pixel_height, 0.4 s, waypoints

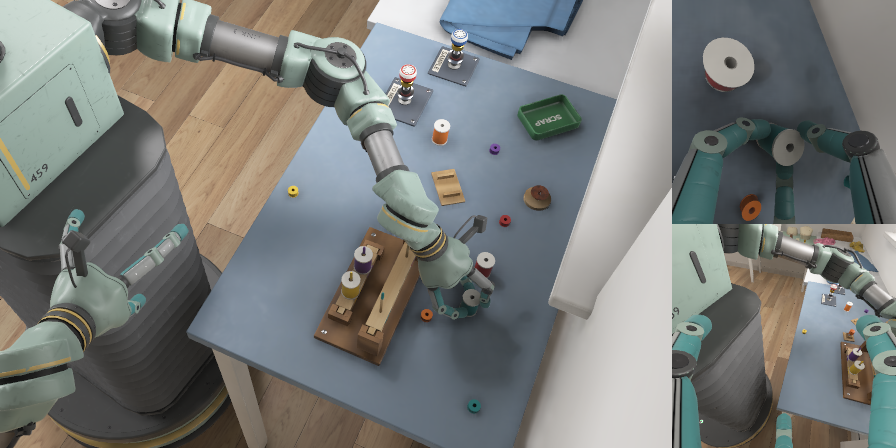R -268 838 477, 20 45 87, 83 39 -39, 142, tips 0 -82 147, 71 41 147, -71 41 147. L 237 1149 560, 52 82 -23, 75 -57 -33, 32, tips 0 23 147, 21 -11 147, -21 -11 147. Camera 1184, 0 85 53, 100 0 0

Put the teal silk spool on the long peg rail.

R130252346 L471293061501503501481t500490496i489505495m511505495
